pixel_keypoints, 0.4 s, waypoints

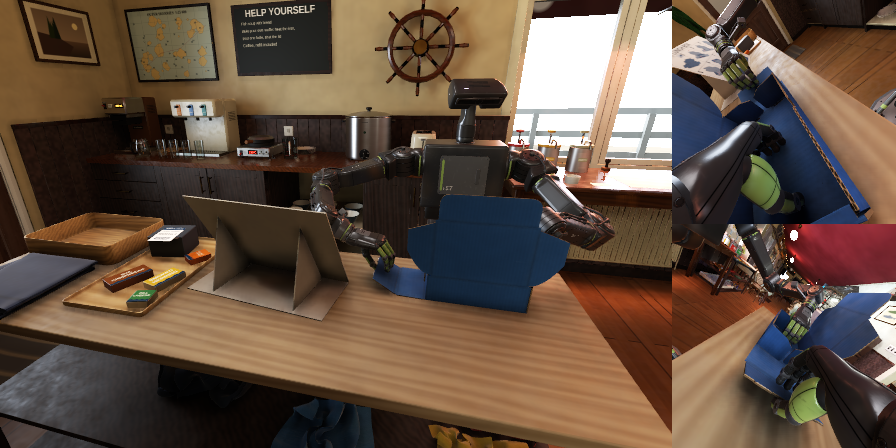R 137 123 1010, 37 90 23, 89 -27 -37, 18, tips 15 29 125, 21 62 126, 4 62 126, -12 64 122, -28 69 110. L 419 169 945, 1 94 34, 96 8 -25, 72, tips 15 -4 124, 21 -93 125, 5 -88 124, -12 -90 122, -28 -92 108. Base. Camera 518, -1 -93 -36

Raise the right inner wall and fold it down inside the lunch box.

R535505494544561494553558497t500499500i500490499m500490499r500490500l501490500 L654537506669599504630594508t501499500i500506501m498488503r500500500l501500500 B500500500
